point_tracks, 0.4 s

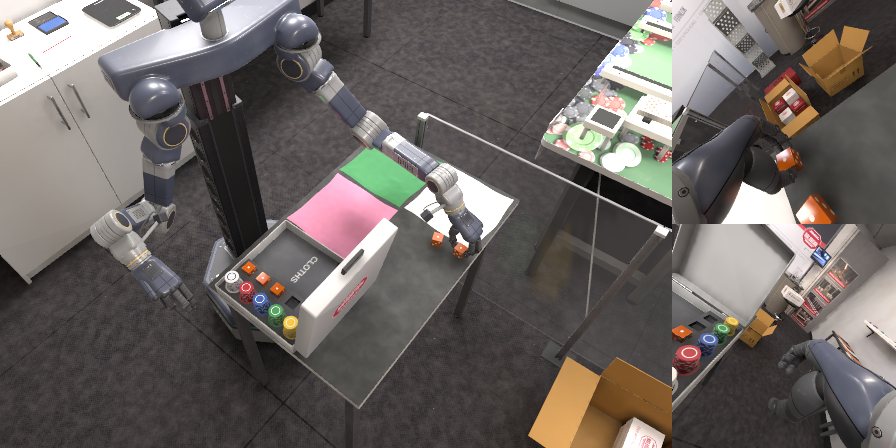R -372 187 1248, 22 71 67, 73 34 -59, 45, tips 15 16 125, 24 77 126, 7 77 126, -10 40 66, -21 39 59. L 365 72 1507, 2 60 80, -75 -52 41, 25, tips 15 -26 124, 24 -66 126, 6 -67 125, -10 -40 61, -21 -40 56. Base. Camera 1284, -2 -60 -80
0: (159.0, 268.2, 1.167)
1: (173.8, 294.7, 1.267)
2: (188.7, 306.4, 1.228)
3: (0.015, 0.016, 0.125)
4: (0.024, 0.077, 0.126)
5: (0.007, 0.077, 0.126)
6: (-0.010, 0.040, 0.066)
7: (-0.021, 0.039, 0.059)
10: (467.5, 222.8, 1.411)
11: (453.3, 243.4, 1.516)
12: (466.5, 251.8, 1.498)
13: (0.015, -0.026, 0.124)
14: (0.024, -0.066, 0.126)
15: (0.006, -0.067, 0.125)
16: (-0.010, -0.040, 0.061)
17: (-0.021, -0.040, 0.056)
base: (0.000, 0.000, 0.000)

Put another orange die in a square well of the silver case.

0: (159.1, 268.2, 1.167)
1: (173.8, 294.8, 1.267)
2: (188.8, 306.4, 1.228)
5: (0.007, 0.077, 0.125)
10: (467.6, 215.9, 1.387)
11: (455.4, 238.7, 1.489)
12: (464.4, 244.3, 1.476)
13: (0.016, -0.042, 0.120)
14: (0.023, -0.058, 0.123)
15: (0.006, -0.060, 0.123)
16: (-0.010, -0.041, 0.058)
17: (-0.021, -0.040, 0.053)
